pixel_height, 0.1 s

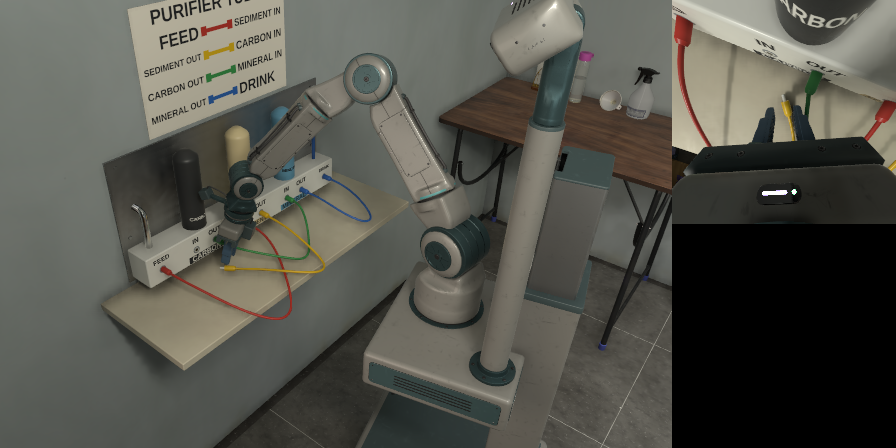R -247 876 1179, -26 96 7, 23 0 97, 26. Base. Camera 928, 1 55 83, 100 -1 0

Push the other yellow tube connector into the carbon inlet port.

R228255049500501501500 B500500500
